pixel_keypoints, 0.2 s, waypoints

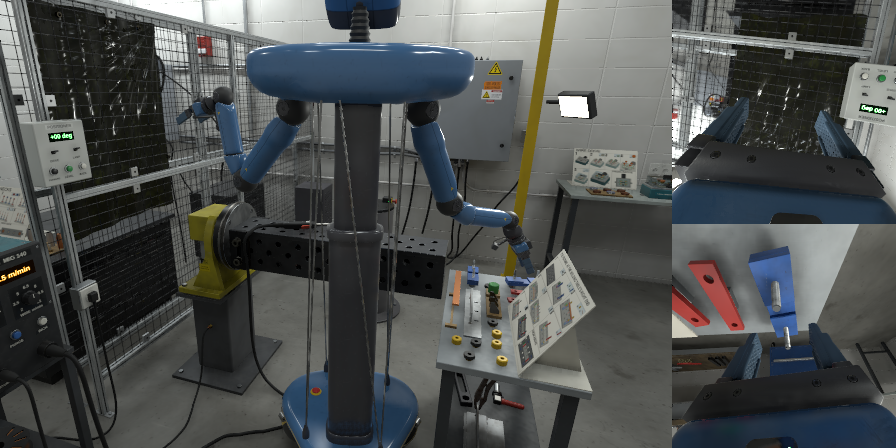R 798 179 1690, 44 87 23, 11 -31 94, 67. L -592 -424 1645, -77 24 60, -54 26 -80, 94. Base. Camera 791, 1 -95 -31

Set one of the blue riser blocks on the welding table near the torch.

R678536505691579506684565505 L371325500 B500500500
